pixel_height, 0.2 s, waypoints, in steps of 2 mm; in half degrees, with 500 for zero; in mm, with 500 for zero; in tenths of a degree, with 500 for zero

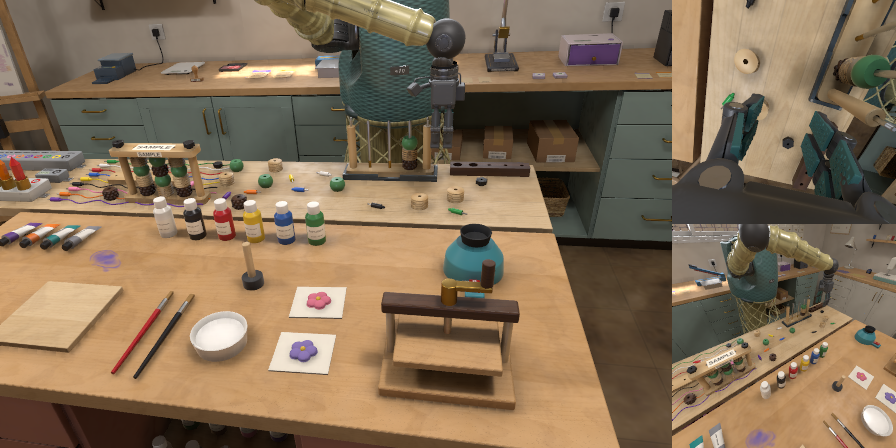R 227 474 1185, 0 100 0, 19 0 98, 58. Base. Camera 1467, -4 51 86, 100 7 0

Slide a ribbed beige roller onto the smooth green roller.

R454172456499501500500 B500500500
